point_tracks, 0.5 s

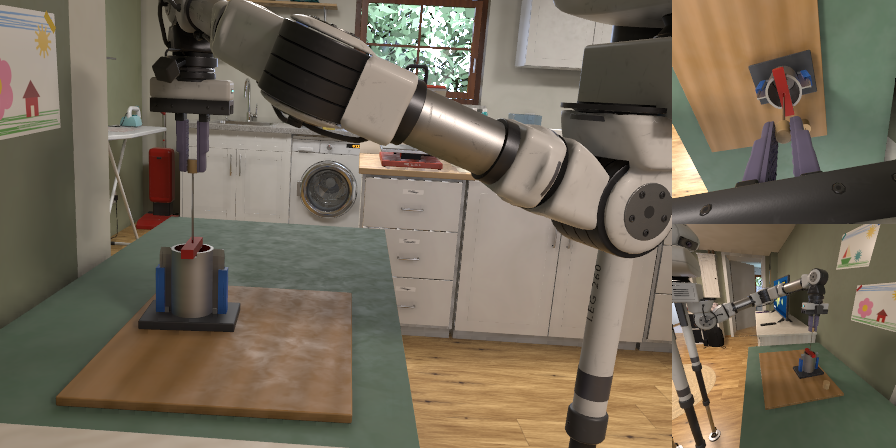R -210 -89 920, -5 97 23, -100 -4 -4, 14. Base. Camera 372, 5 -98 -21
0: (191.8, 78.4, 0.893)
1: (203.6, 162.9, 0.921)
2: (180.1, 161.8, 0.919)
base: (0.000, 0.000, 0.000)

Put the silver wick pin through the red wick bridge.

0: (191.4, 115.4, 0.904)
1: (198.3, 197.5, 0.932)
2: (184.7, 196.9, 0.931)
